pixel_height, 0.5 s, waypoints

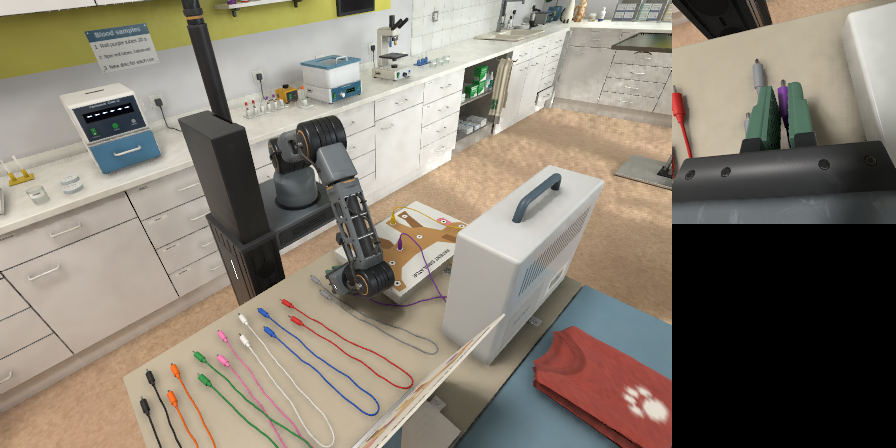R -60 655 675, -52 54 66, 79 0 62, 11. Base. Camera 699, -5 58 81, 100 8 0

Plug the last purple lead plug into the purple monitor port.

R331256108500500500489 B500500500
